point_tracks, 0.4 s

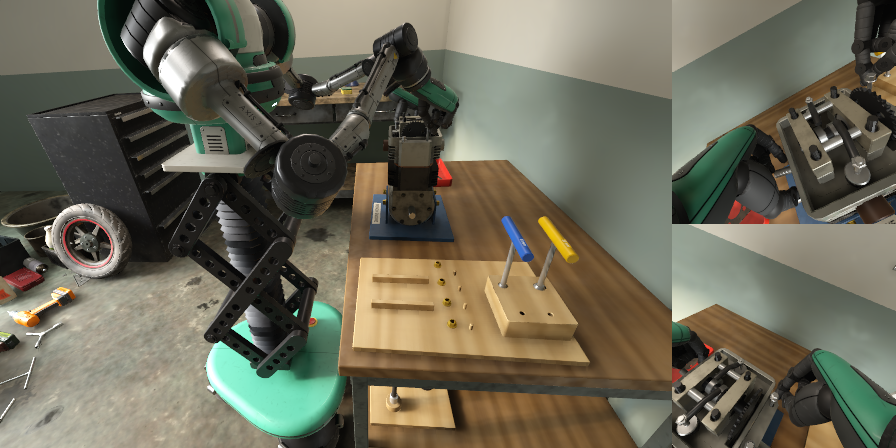R 221 -218 736, 5 64 77, 100 -4 -3, 0, tips 10 52 118, 20 49 124, 6 46 67, -10 40 59, -21 40 53. L 214 -247 906, 1 95 31, -99 -3 13, 21, tips 15 -22 124, 15 -72 125, 6 -43 74, -10 -40 66, -21 -39 60. Base. Camera 1242, -6 -86 -51
0: (441.4, 77.6, 0.644)
1: (426.1, 129.1, 0.736)
2: (434.8, 128.7, 0.736)
3: (0.010, 0.052, 0.118)
4: (0.020, 0.049, 0.124)
5: (0.006, 0.046, 0.067)
6: (-0.010, 0.040, 0.059)
7: (-0.021, 0.040, 0.053)
10: (412.7, 90.6, 0.869)
11: (402.8, 136.1, 0.908)
12: (417.6, 136.0, 0.903)
13: (0.015, -0.022, 0.124)
14: (0.015, -0.072, 0.125)
15: (0.006, -0.043, 0.074)
16: (-0.010, -0.040, 0.066)
17: (-0.021, -0.039, 0.060)
base: (0.000, 0.000, 0.000)

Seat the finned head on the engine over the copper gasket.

0: (436.8, 76.4, 0.646)
1: (424.4, 127.4, 0.740)
2: (433.5, 127.2, 0.737)
3: (0.015, 0.058, 0.114)
4: (0.021, 0.035, 0.117)
5: (0.006, 0.044, 0.067)
6: (-0.010, 0.042, 0.059)
7: (-0.021, 0.040, 0.054)
10: (412.4, 90.5, 0.870)
11: (402.5, 136.1, 0.909)
12: (417.4, 135.9, 0.904)
16: (-0.010, -0.040, 0.065)
